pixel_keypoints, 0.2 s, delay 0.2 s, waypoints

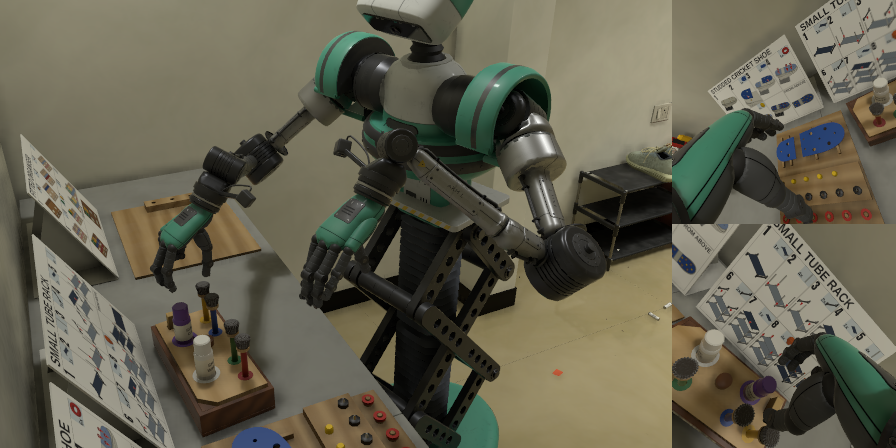R -278 100 1209, 0 89 45, -77 29 -57, 59, tips 15 10 124, 24 84 125, 6 84 125, -10 41 66, -21 40 59. L 2 85 983, 1 89 46, 76 -31 57, 96, tips 15 12 123, 21 -106 124, 4 -106 125, -13 -107 122, -28 -104 102. Base. Camera 844, -1 -89 -46

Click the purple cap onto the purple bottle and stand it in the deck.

R360465496386540498345562495t500499500i500501500m500501500r500500500l500499501 L499477500 B500500500
